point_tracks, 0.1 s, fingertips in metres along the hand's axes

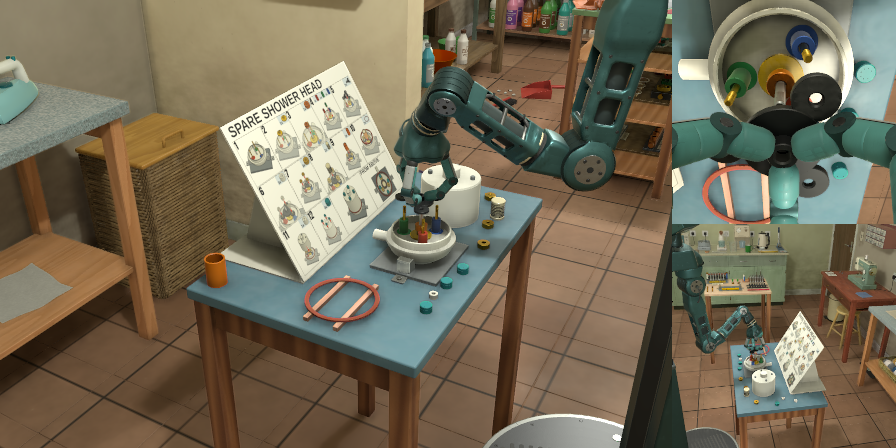R 157 -43 1383, 2 88 48, 49 41 -77, 13, tips 0 -15 136, 12 7 135, -13 7 136. Base. Camera 766, -2 -88 -48
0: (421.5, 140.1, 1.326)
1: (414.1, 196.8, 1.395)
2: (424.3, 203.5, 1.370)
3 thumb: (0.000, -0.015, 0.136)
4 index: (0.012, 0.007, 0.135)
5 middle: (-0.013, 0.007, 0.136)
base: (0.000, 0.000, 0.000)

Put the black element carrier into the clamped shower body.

0: (423.1, 141.0, 1.339)
1: (418.1, 198.3, 1.404)
2: (424.3, 202.3, 1.389)
3 thumb: (0.000, -0.011, 0.133)
4 index: (0.006, 0.003, 0.131)
5 middle: (-0.006, 0.003, 0.131)
